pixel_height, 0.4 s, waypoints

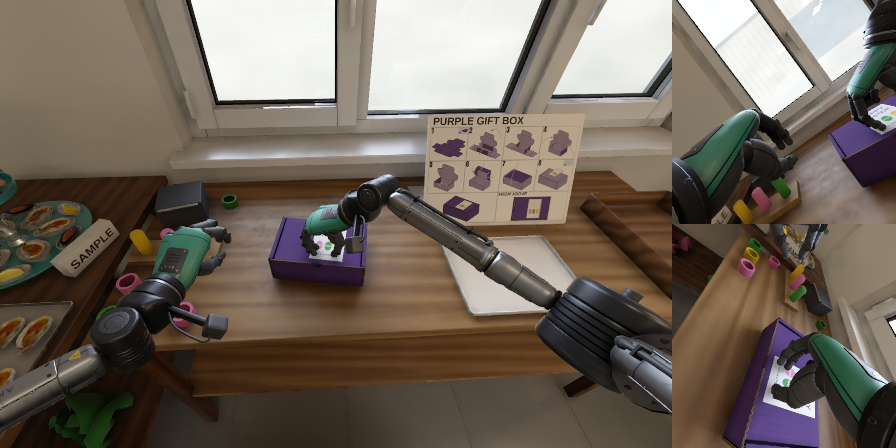R -24 501 428, 2 99 11, -96 -1 28, 29, tips 15 25 124, 23 69 125, 6 69 125, -10 40 66, -22 39 59. L -216 416 363, 9 71 70, -8 70 -71, 15, tips 15 -32 124, 24 -61 125, 7 -62 125, -10 -40 66, -22 -39 59. Base. Head -3 40. Camera 589, 0 70 72, 100 0 0

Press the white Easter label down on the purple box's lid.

R328238128500500500503t501500500i500503500r500500500l500500500 L220246173500500500499t500499500i500499500m500500500r500500500l501500500 B500500500
